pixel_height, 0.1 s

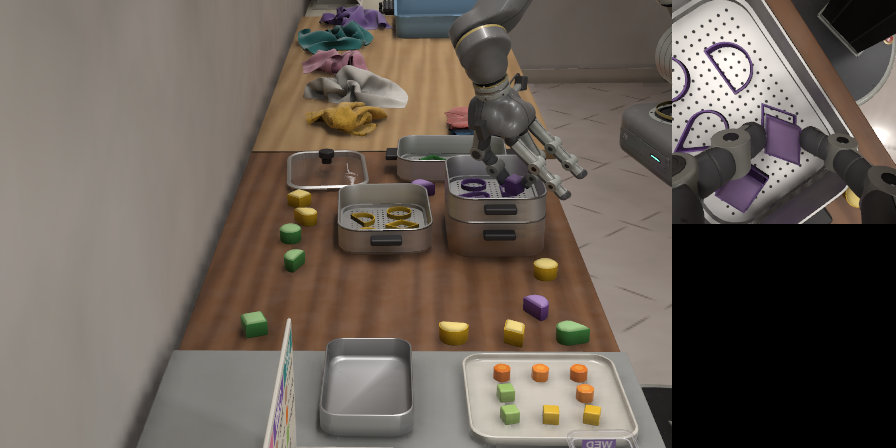R 303 658 1777, 28 94 21, 76 -8 -64, 25, tips 0 -26 176, 30 114 166, 0 22 178, -30 113 167. Base. Camera 788, -1 39 92, 100 2 0

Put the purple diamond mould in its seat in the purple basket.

R514179121500498500485t500505498i500500500m500493498r500500500
